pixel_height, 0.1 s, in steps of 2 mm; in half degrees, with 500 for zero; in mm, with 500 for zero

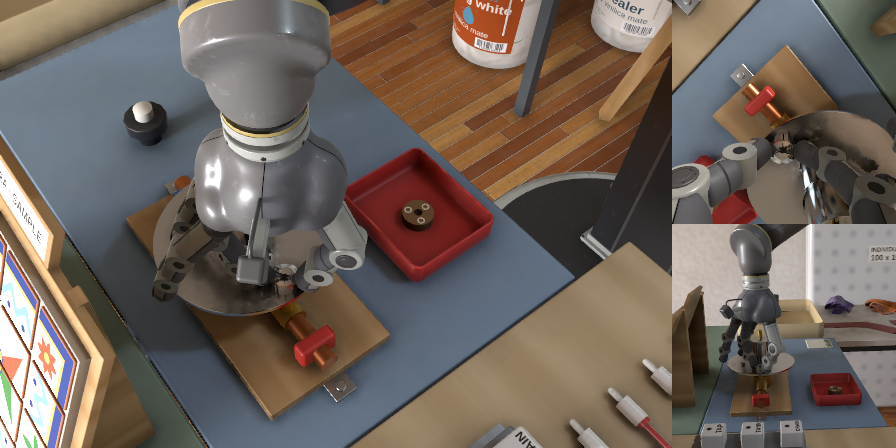R -48 571 371, 0 100 0, -99 0 14, 19, tips 0 -23 175, 30 99 175, 0 19 178, -30 99 175. Camera 1515, 0 80 59, 100 0 0

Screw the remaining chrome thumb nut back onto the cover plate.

R281267472500500500501t500498500i500506497m500502500r500504498
